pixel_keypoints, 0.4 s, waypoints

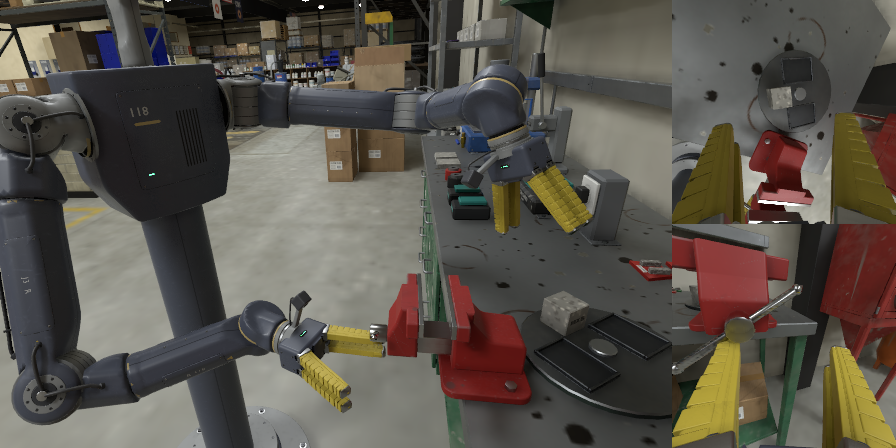R 52 241 623, 85 16 -50, -52 38 -76, 102. L 353 10 652, 39 91 12, 35 -3 -94, 110. Camera 480, -6 -92 -40

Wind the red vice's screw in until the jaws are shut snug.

R469620460547615470512687449 L680410506737504507673506505
